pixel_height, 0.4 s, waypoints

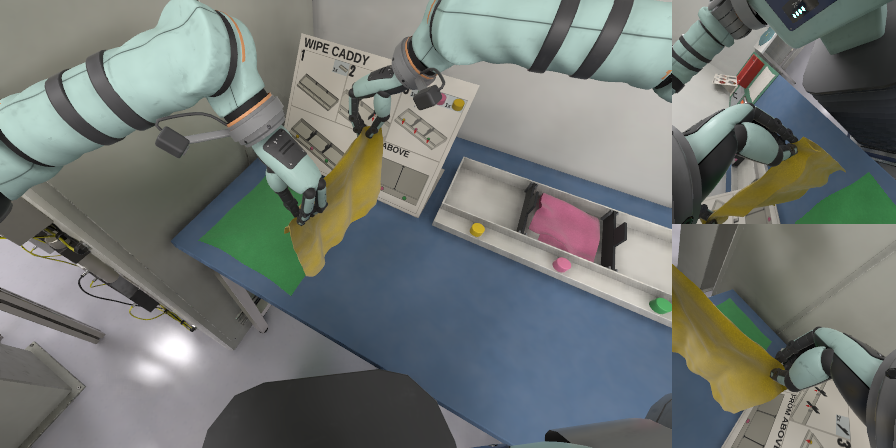R 53 314 408, 0 100 0, -87 0 50, 0, tips 14 33 103, 20 45 105, 5 44 105. L -44 316 238, 0 100 0, -87 0 50, 0, tips 14 -34 103, 20 -44 106, 4 -40 104. Base. Camera 578, 1 82 57, 100 -1 0

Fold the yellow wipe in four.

R374152225t500512495i497491496m500494496 L314235221t500488495i497507496m500505497
